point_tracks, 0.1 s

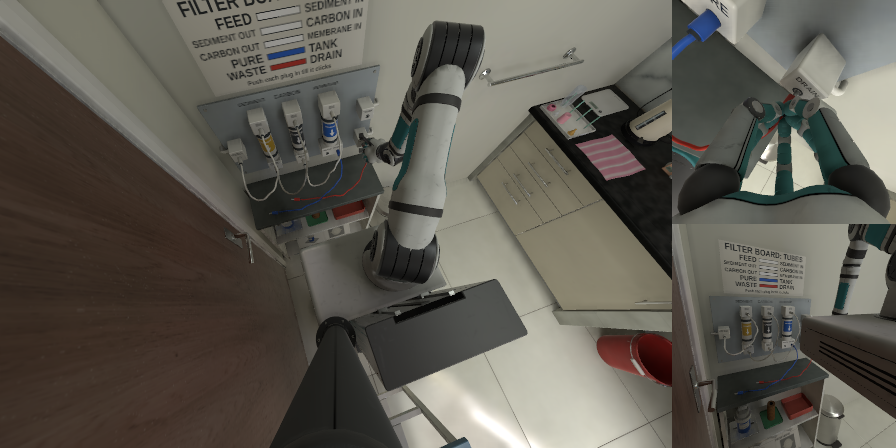R 139 -339 1024, -30 -35 89, 95 -11 28, 6, tips 0 -10 146, 10 -3 146, 6 8 145, -7 12 146, -12 -6 147. Base. Camera 1013, 0 -36 -93
0: (377.7, 150.4, 0.917)
1: (362.8, 148.8, 1.020)
2: (368.1, 148.7, 1.027)
3: (0.000, -0.010, 0.146)
4: (0.010, -0.003, 0.146)
5: (0.006, 0.008, 0.145)
6: (-0.007, 0.012, 0.146)
7: (-0.012, -0.006, 0.147)
base: (0.000, 0.000, 0.000)

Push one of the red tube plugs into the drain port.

0: (377.8, 149.5, 0.919)
1: (363.4, 147.3, 1.021)
2: (367.4, 147.3, 1.027)
3: (0.000, -0.006, 0.144)
4: (0.004, -0.001, 0.143)
5: (0.004, 0.004, 0.143)
6: (-0.004, 0.005, 0.142)
7: (-0.005, -0.002, 0.142)
